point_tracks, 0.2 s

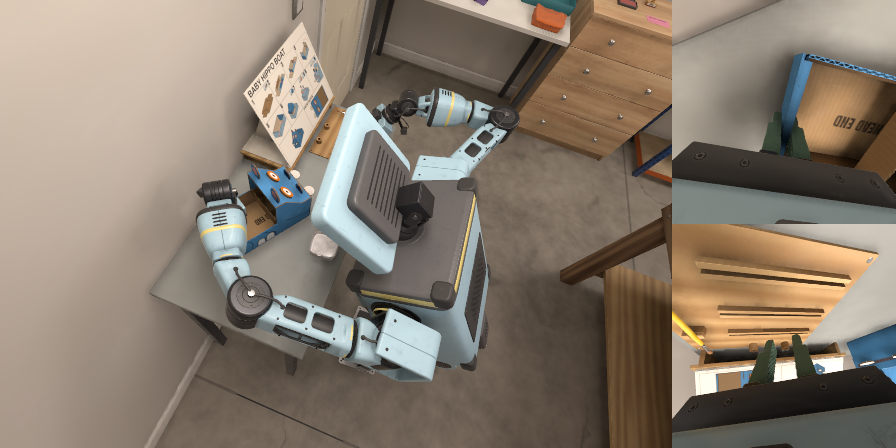R 99 -340 1288, -71 36 60, 3 87 -49, 24. L -332 22 1067, -11 49 87, 78 -50 38, 9. Base. Camera 1881, 12 -48 -87
0: (386.4, 116.2, 1.216)
1: (360.6, 129.2, 1.299)
2: (361.3, 137.8, 1.278)
10: (223.1, 210.1, 0.963)
11: (233.7, 227.7, 1.073)
12: (225.5, 232.3, 1.062)
base: (0.000, 0.000, 0.000)

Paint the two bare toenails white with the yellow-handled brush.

0: (392.1, 109.5, 1.253)
1: (365.9, 117.8, 1.336)
2: (364.5, 125.6, 1.314)
10: (223.1, 210.1, 0.963)
11: (232.4, 228.3, 1.071)
12: (226.8, 231.5, 1.063)
